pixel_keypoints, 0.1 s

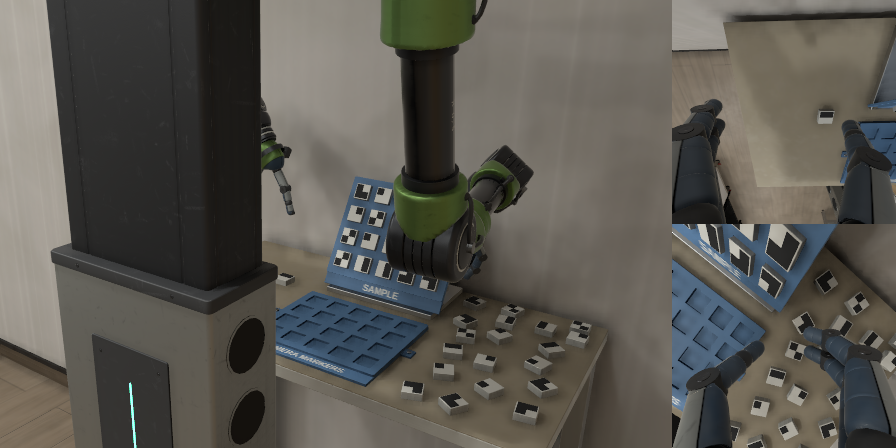R 226 92 1302, -1 78 63, 98 -11 16, 43, tips 0 -31 145, 12 30 147, -12 30 147. L -166 -52 1619, -3 95 31, 78 22 -59, 126, tips 0 75 145, 12 -74 147, -12 -74 147. Base. Camera 632, 3 -95 -32

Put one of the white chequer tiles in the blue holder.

R629519515605598504641600495t500500500i500500500m500500500 L431395500 B500500500
